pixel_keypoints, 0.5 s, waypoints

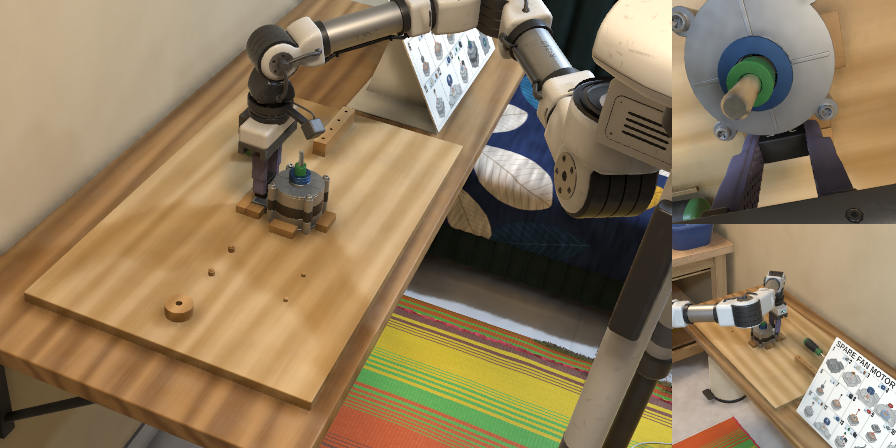R -112 -71 1452, -10 79 61, -40 53 -75, 33. Base. Camera 898, 9 -79 -60

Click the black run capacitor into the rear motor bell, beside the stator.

R433346505432437497426447513 B500500500
